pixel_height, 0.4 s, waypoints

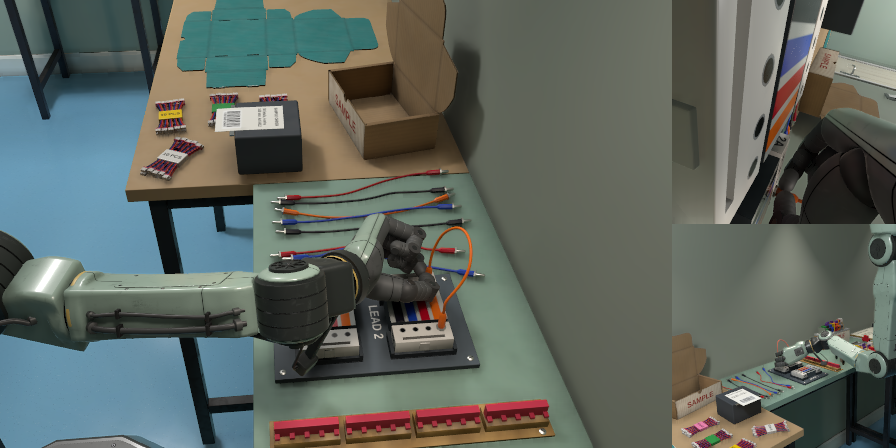R 131 588 611, 89 41 18, -20 1 98, 0, tips 22 45 129, 25 65 131, 8 54 76, -14 52 67. Base. Camera 633, 0 64 77, 100 -1 0

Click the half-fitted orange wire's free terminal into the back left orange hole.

R430275042499500501501t500505498i501494497m500500500r500500500 B500500500
